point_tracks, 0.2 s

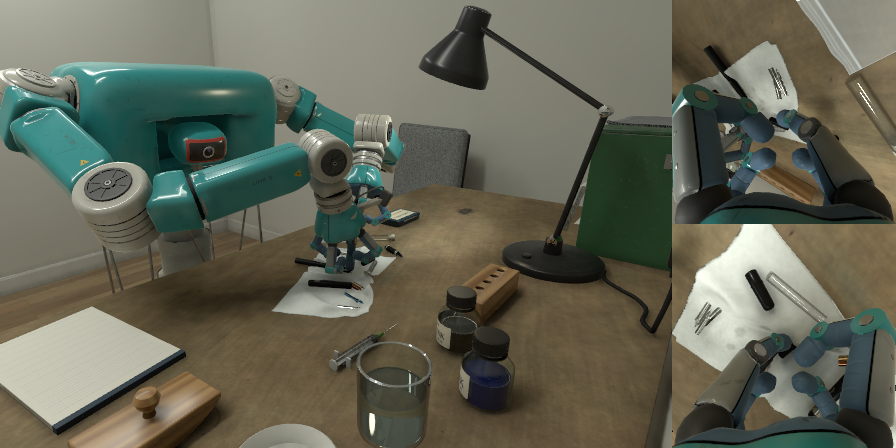R 23 73 757, 19 82 54, -41 56 -72, 6, tips 0 0 123, 19 0 91, 0 19 91, -19 0 91. L 37 10 847, -19 96 -22, -8 21 97, 6, tips 0 0 124, 20 0 91, 0 -19 91, -19 0 91. Camera 315, -1 -95 -31
0: (335.2, 207.2, 0.693)
1: (350.9, 259.8, 0.767)
2: (345.2, 269.1, 0.748)
3: (0.000, 0.000, 0.123)
4: (0.019, 0.000, 0.091)
5: (0.000, 0.019, 0.091)
6: (-0.019, 0.000, 0.091)
10: (364.3, 171.7, 0.874)
11: (352.9, 229.4, 0.860)
12: (354.6, 226.8, 0.834)
13: (0.000, 0.000, 0.124)
14: (0.020, 0.000, 0.091)
15: (0.000, -0.019, 0.091)
16: (-0.019, 0.000, 0.091)

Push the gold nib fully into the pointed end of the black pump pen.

0: (331.0, 206.5, 0.695)
1: (347.0, 259.1, 0.769)
2: (341.2, 268.3, 0.750)
4: (0.020, 0.000, 0.091)
5: (0.000, 0.019, 0.092)
6: (-0.020, 0.000, 0.090)
15: (0.000, -0.020, 0.091)
16: (-0.020, 0.000, 0.091)
